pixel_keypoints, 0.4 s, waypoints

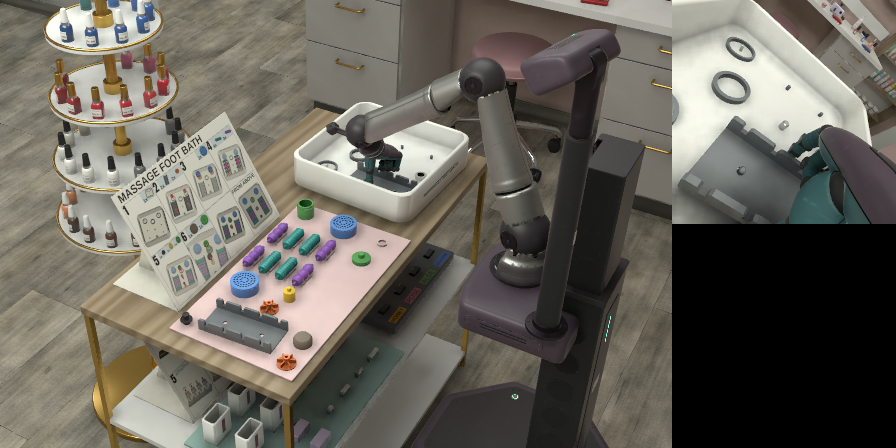R 111 -116 2523, 1 80 60, 55 -50 67, 52, tips 15 1 125, 15 92 126, 6 45 63, -10 43 56, -22 41 51. Base. Camera 1474, 0 -80 -60

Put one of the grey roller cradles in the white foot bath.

R544373500533443498550421501t500492499i500508499m500500501r500500501l501499501 B500500500
